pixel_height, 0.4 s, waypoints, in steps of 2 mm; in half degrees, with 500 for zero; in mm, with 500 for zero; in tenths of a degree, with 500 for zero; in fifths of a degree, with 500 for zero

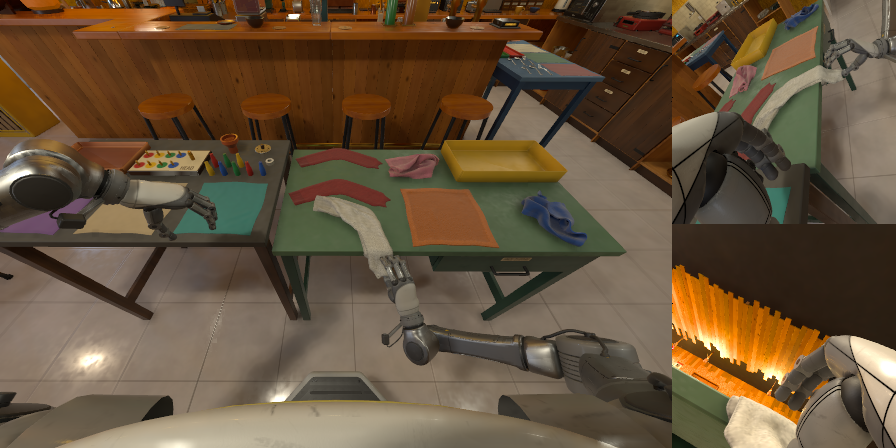R 155 631 348, -27 23 93, -7 -97 22, 52, tips 13 17 134, 25 85 135, 6 85 135, -11 84 131. L -342 416 330, 0 100 0, -87 0 -50, 69, tips 12 -8 134, 25 -94 135, 7 -93 135, -11 -94 131. Base. Head 0 50. Camera 1416, 0 77 64, 100 0 0

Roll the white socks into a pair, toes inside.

R384268391501501501487t501505500i500492500m500492500r500493500 L191229500500500500501t500500500i500500500m500500500r500500500 B500500500
